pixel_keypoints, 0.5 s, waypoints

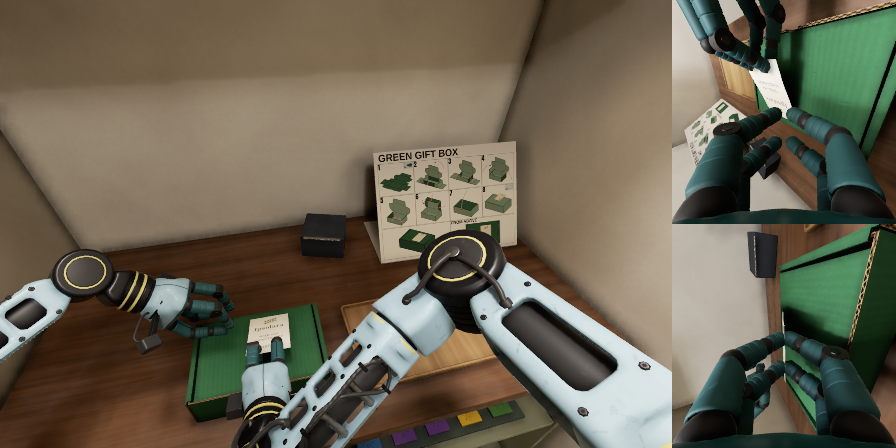R -116 218 536, -19 -23 95, 9 96 25, 0, tips 18 -5 130, 19 5 131, -19 6 130, -19 -4 130. L -202 169 563, 70 43 57, -68 64 34, 3, tips 19 10 131, 19 -10 131, -19 -10 131, -19 10 131. Base. Head -13 38. Camera 1444, 0 -79 -61

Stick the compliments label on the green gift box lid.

R430755514433690522435711513t500522487i500467475m500468476r500531476 L320609499383644501392632498t500500500i500500500m500500500r500501501
